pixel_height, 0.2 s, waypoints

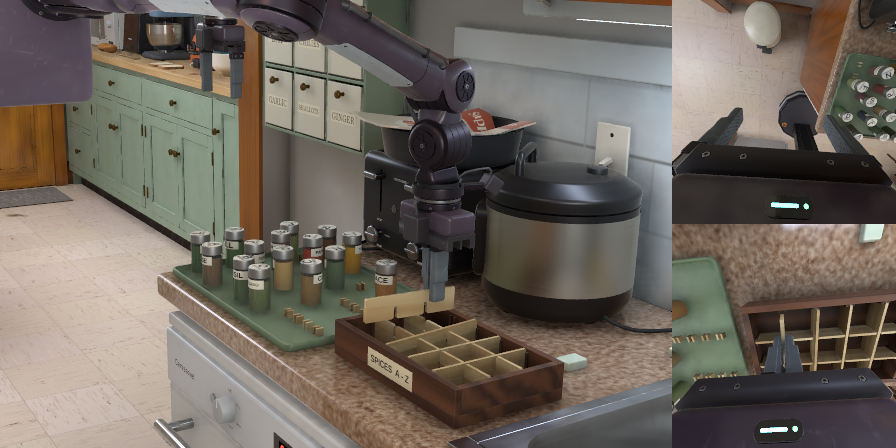R 142 436 1307, 0 100 0, 52 0 -86, 3. L -216 236 1910, 0 100 0, 55 0 -83, 110. Base. Camera 527, 0 25 97, 100 -1 0

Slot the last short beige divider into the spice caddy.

R434292087500501501497 L220087292500500500500 B500500500
